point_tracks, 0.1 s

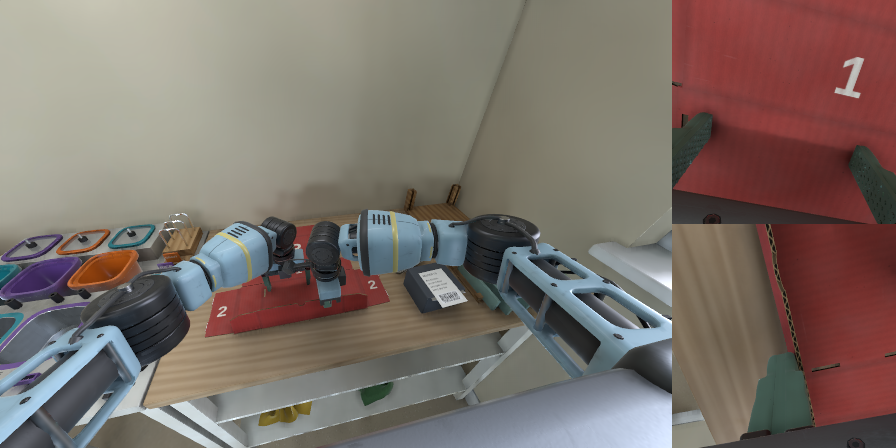R -23 205 590, 0 80 60, -20 -59 78, 0. L -148 187 703, 0 79 61, 98 -13 16, 109. Base. Camera 1450, 0 -79 -61
0: (325.0, 270.6, 0.517)
1: (326.8, 304.3, 0.582)
2: (325.5, 297.8, 0.597)
10: (282.4, 255.5, 0.630)
11: (308.4, 279.0, 0.714)
12: (266.7, 286.0, 0.692)
base: (0.000, 0.000, 0.000)

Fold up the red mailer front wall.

0: (329.7, 265.3, 0.548)
1: (331.1, 297.7, 0.613)
2: (329.7, 291.6, 0.629)
10: (283.1, 260.3, 0.641)
11: (308.6, 283.3, 0.724)
12: (267.2, 290.0, 0.703)
